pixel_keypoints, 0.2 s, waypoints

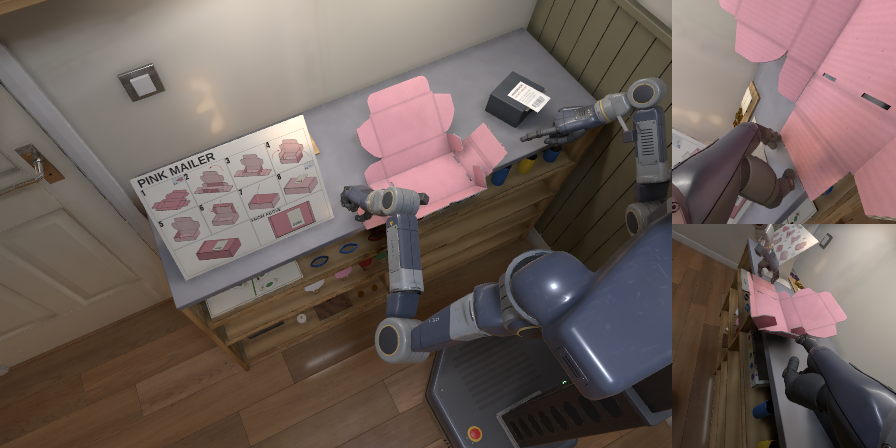R 584 -206 1247, -3 46 89, -99 -16 5, 0, tips 28 83 88, 27 143 97, 6 40 64, -9 38 58, -21 38 54. L 53 -24 1271, -31 57 76, 35 81 -47, 51, tips 18 -38 119, 18 -107 123, 2 -102 126, -9 -37 58, -21 -38 54. Base. Camera 1961, -4 -47 -88

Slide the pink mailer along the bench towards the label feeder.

R739338501721384501714382501t500500500i500501499m500500500r500500500l500500501 L545440505532496505524469503t500500500i508505502m500500500r500500500l501500500 B500500500
